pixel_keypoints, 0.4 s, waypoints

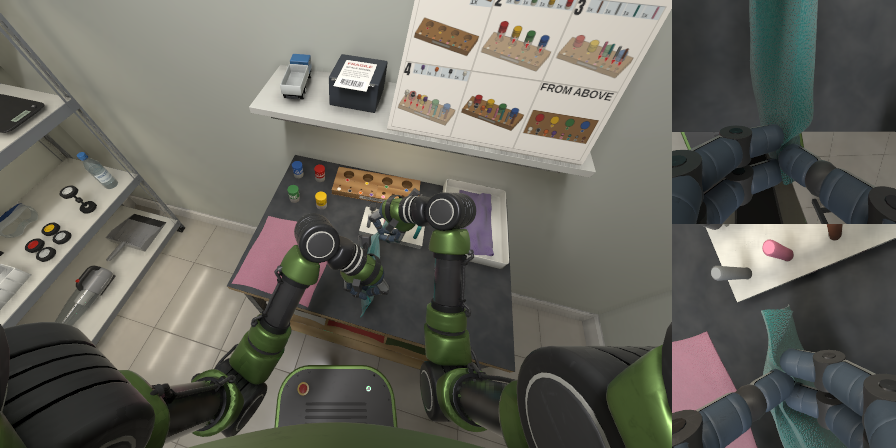R 125 21 752, -18 38 91, 82 56 -8, 0, tips 0 -3 141, 12 6 144, -12 7 144. L 75 160 662, 20 57 79, 94 12 -32, 0, tips 0 6 142, 12 -8 145, -12 -6 145. Base. Head 0 57. Camera 787, 0 -54 -84

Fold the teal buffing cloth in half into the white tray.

R561481501542507501548513500t500515492i500486493m500486493 L524567499535601500527598500t500483491i500515493m500514493 B500500500
